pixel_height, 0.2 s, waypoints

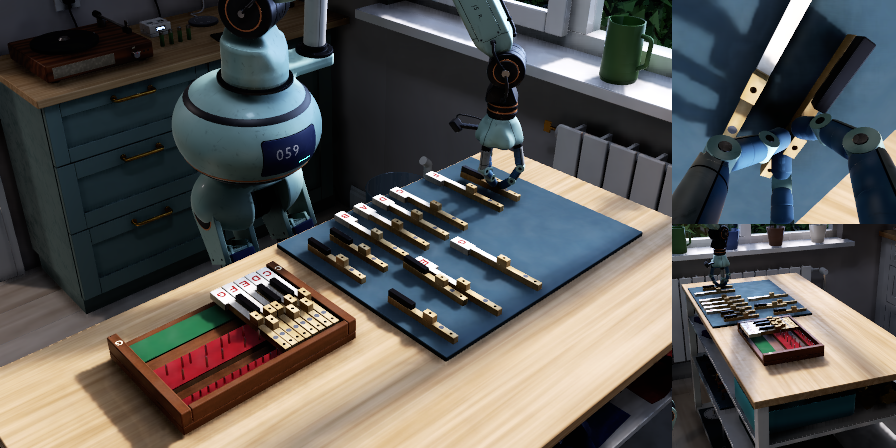R 321 794 1472, -1 100 0, 75 1 66, 10, tips 0 -3 144, 16 6 145, -18 8 146. Base. Camera 837, -1 52 85, 100 1 0

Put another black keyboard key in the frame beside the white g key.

R493170069500500500490t500501499i492498497m508498497
